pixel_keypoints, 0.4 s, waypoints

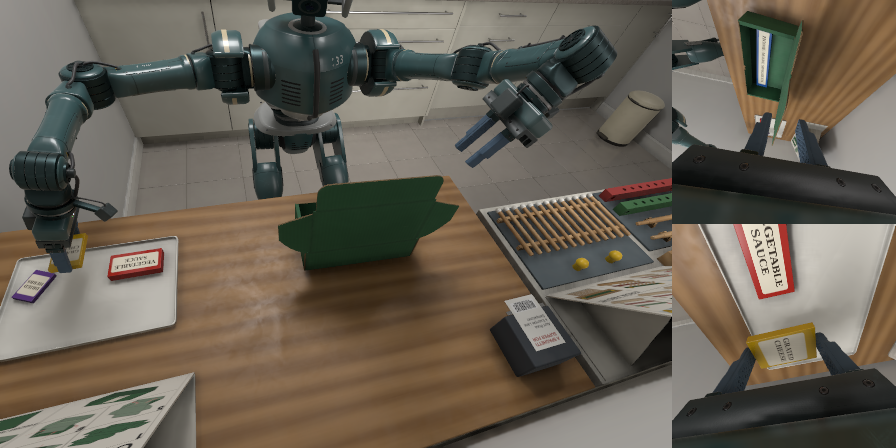R -553 52 676, -33 66 67, 30 75 -59, 83. L 245 -132 602, -61 57 55, 22 78 -58, 35. Base. Camera 712, 10 -63 -77

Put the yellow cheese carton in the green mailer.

R304445547300493517318533549 L691316500
